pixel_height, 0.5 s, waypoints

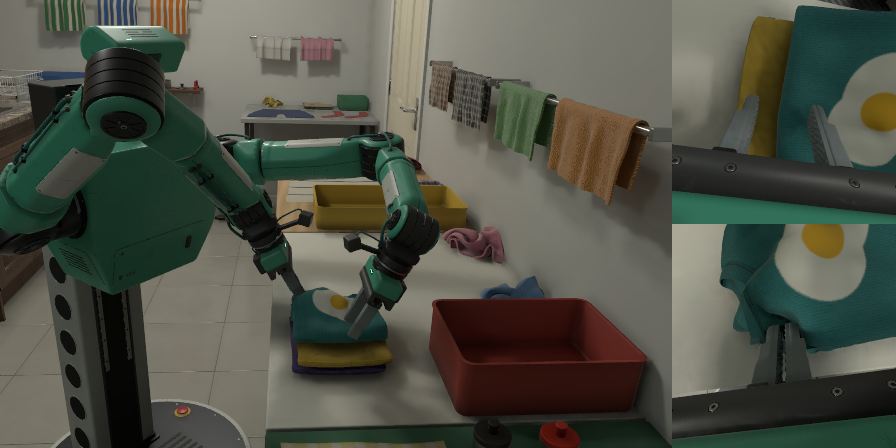R -57 529 1029, 47 88 5, 9 0 -100, 4. L 50 524 903, -46 88 -5, -9 1 100, 46. Base. Camera 610, 1 34 94, 100 -3 0

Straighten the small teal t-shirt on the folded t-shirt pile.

R298292081500500500503 L352324083 B500500500
